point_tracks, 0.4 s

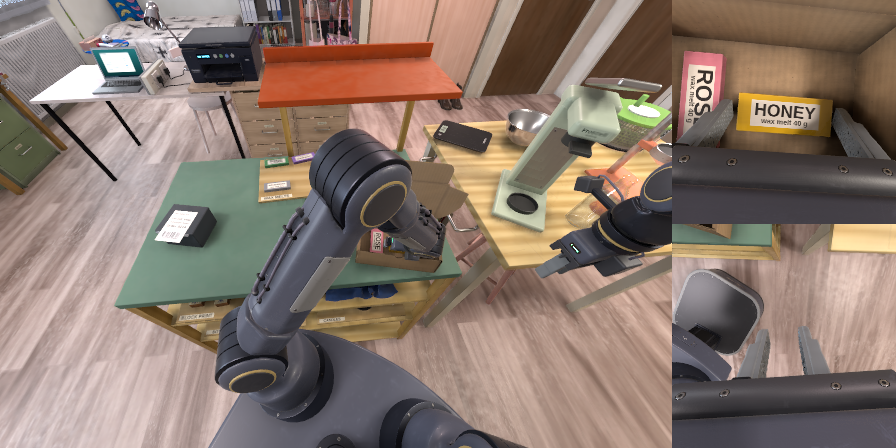R 415 86 462, -1 55 83, 98 -17 13, 30. L 213 68 744, 7 16 98, 99 11 -9, 105. Base. Camera 650, 0 -62 -79
0: (613.7, 236.2, 0.361)
1: (541.0, 270.4, 0.458)
2: (563.4, 265.4, 0.465)
10: (414.3, 241.8, 0.626)
11: (425.1, 247.7, 0.739)
12: (383.7, 242.7, 0.749)
base: (0.000, 0.000, 0.000)

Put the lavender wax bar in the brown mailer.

0: (613.6, 236.1, 0.361)
1: (541.1, 270.4, 0.458)
2: (563.5, 265.3, 0.465)
10: (416.5, 229.5, 0.586)
11: (427.6, 237.7, 0.699)
12: (383.9, 232.6, 0.710)
